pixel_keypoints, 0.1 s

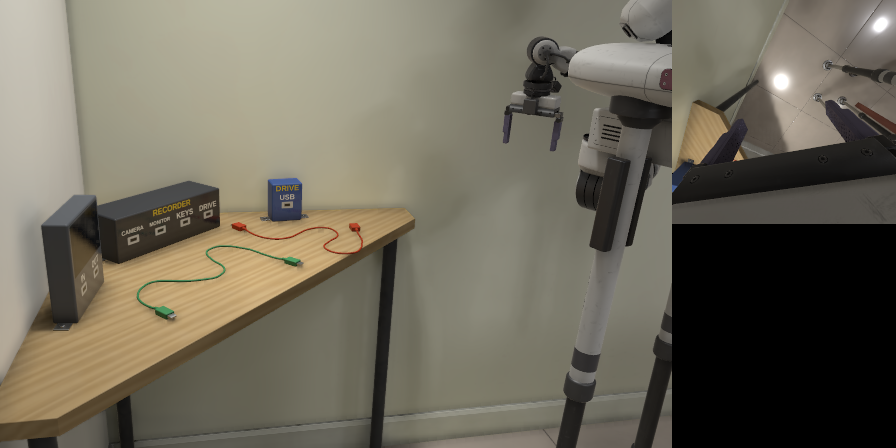R 491 -208 1579, -3 93 36, 83 23 -52, 110. Base. Camera 559, 4 -94 -33

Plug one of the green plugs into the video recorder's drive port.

R698306500 B500503500
